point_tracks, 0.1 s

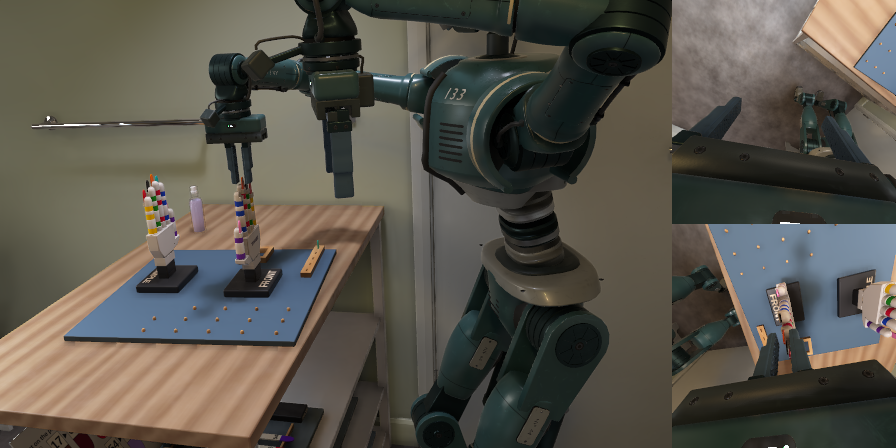R -188 -94 1253, 7 95 32, -98 1 18, 16. L 3 -59 741, 7 95 32, -9 -31 95, 110. Base. Camera 552, -7 -95 -32
0: (233.7, 115.9, 1.215)
1: (249.4, 175.9, 1.250)
2: (232.2, 176.3, 1.256)
10: (330.5, 68.5, 0.703)
11: (332.6, 160.7, 0.802)
12: (343.3, 186.8, 0.679)
base: (0.000, 0.000, 0.000)

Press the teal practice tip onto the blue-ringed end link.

0: (233.6, 114.9, 1.215)
1: (249.3, 174.9, 1.249)
2: (232.1, 175.4, 1.256)
10: (330.5, 68.7, 0.703)
11: (332.7, 160.9, 0.802)
12: (343.4, 187.0, 0.679)
